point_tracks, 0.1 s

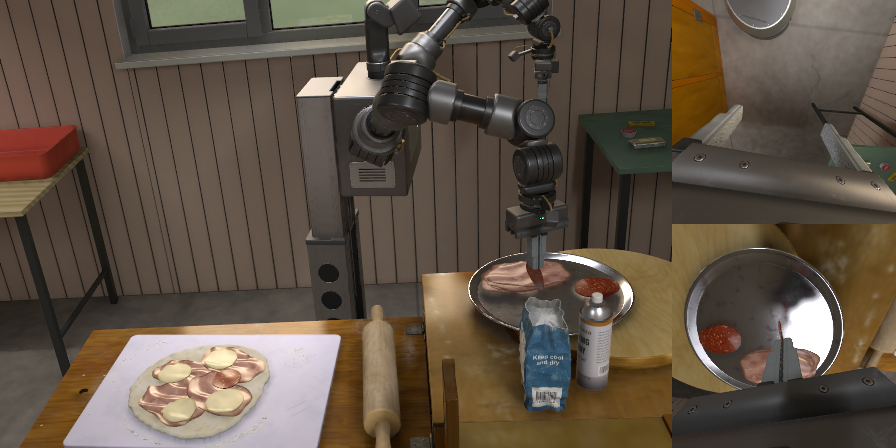R 396 74 1489, 10 90 43, -95 22 -22, 2. L 607 -372 2218, 9 90 43, 20 -44 88, 110. Base. Camera 978, -9 -90 -43
0: (535.9, 205.7, 1.437)
1: (540.0, 259.3, 1.491)
2: (530.2, 261.8, 1.486)
10: (541.8, 56.6, 2.167)
11: (539.8, 90.9, 2.275)
12: (541.4, 103.6, 2.161)
base: (0.000, 0.000, 0.000)

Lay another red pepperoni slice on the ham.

0: (496.9, 217.9, 1.425)
1: (501.7, 272.2, 1.478)
2: (492.0, 273.9, 1.475)
10: (541.9, 56.7, 2.168)
11: (539.9, 90.9, 2.276)
12: (541.6, 103.7, 2.162)
